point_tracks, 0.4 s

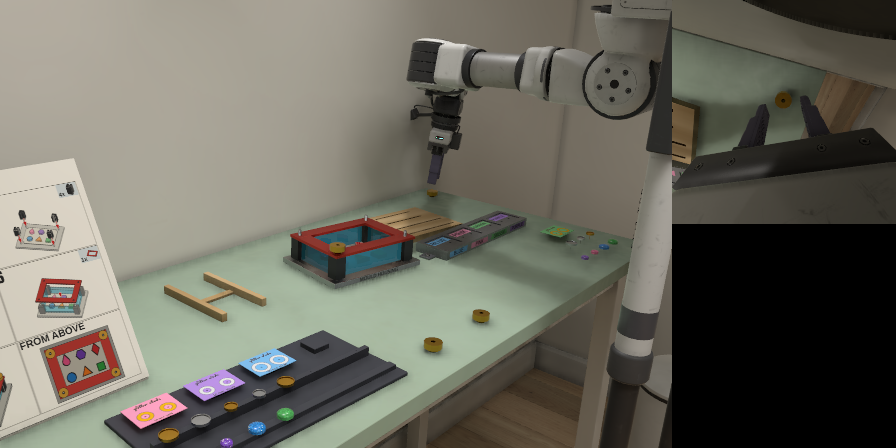R 236 -115 1780, -15 93 35, 27 -30 91, 44. Base. Camera 499, 3 -95 -32
0: (442.9, 126.8, 1.738)
1: (431.1, 178.4, 1.750)
2: (435.0, 171.9, 1.809)
base: (0.000, 0.000, 0.000)

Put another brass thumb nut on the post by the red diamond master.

0: (441.9, 139.4, 1.746)
1: (431.8, 191.1, 1.757)
2: (432.1, 183.7, 1.818)
